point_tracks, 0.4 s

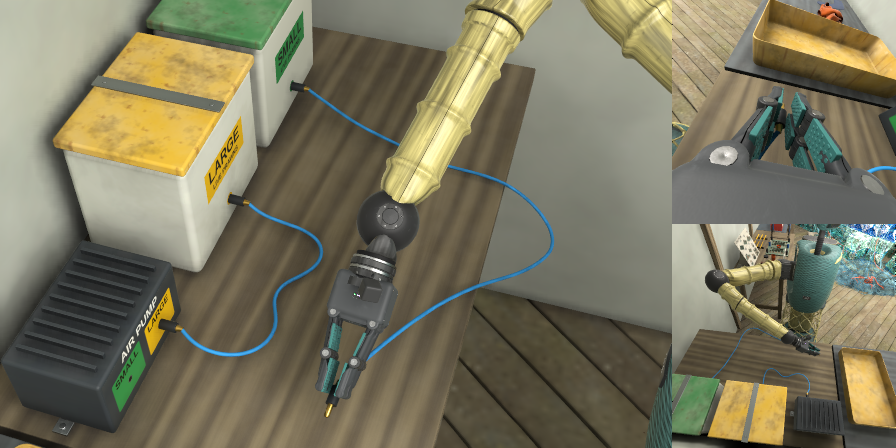R 0 212 1205, -31 94 -17, -93 -26 26, 14. Base. Camera 1933, 0 -67 -74
0: (362.4, 296.3, 1.225)
1: (346.9, 385.2, 1.200)
2: (323.2, 377.3, 1.209)
base: (0.000, 0.000, 0.000)

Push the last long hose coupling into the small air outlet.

0: (360.4, 297.6, 1.188)
1: (324.6, 381.1, 1.190)
2: (312.7, 373.4, 1.198)
